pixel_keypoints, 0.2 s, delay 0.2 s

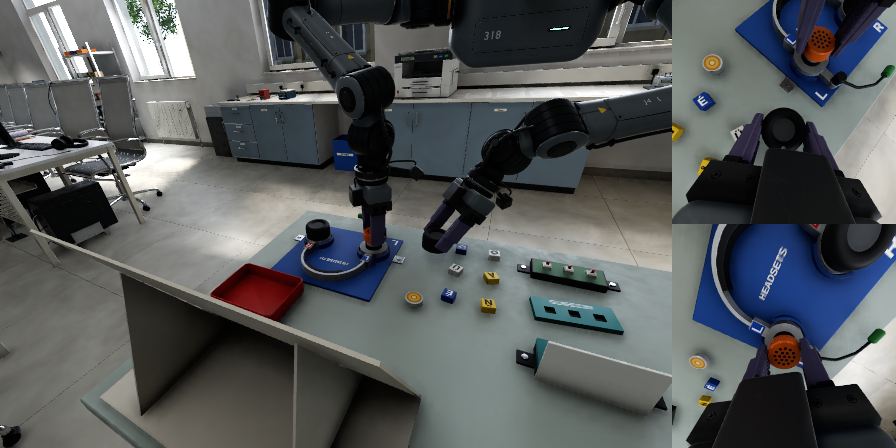R 82 19 667, 8 87 49, -22 -47 86, 44. L 218 27 650, -50 78 38, -9 -49 87, 58. Base. Camera 412, -8 -87 -49

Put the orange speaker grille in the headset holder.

R532426486537514492530495483 L637449500594506494606530507 B500500500
